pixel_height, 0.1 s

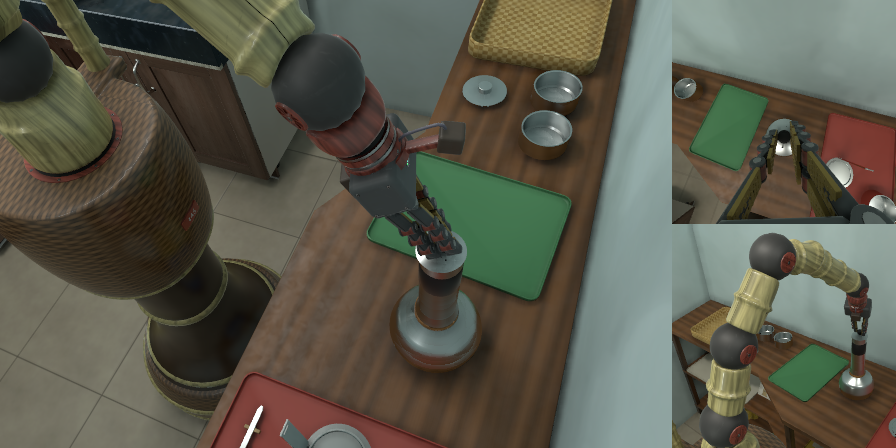R 57 572 337, 41 91 -5, -9 -1 -100, 20. Base. Camera 930, -11 84 53, 99 13 0

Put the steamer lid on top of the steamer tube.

R438234357500500500511 B500500500
